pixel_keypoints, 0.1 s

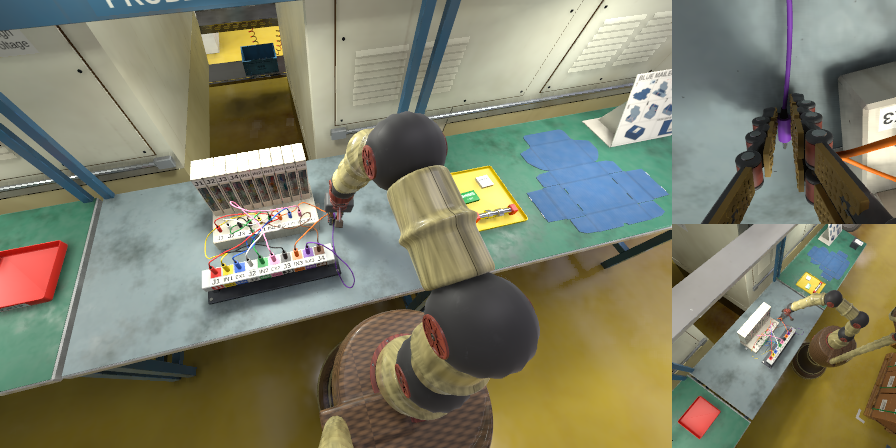R -6 -21 1049, -10 33 94, -99 -1 -11, 12. Base. Camera 920, 0 -52 -86

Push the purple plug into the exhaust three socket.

R503461471501483472496483473 B500500500
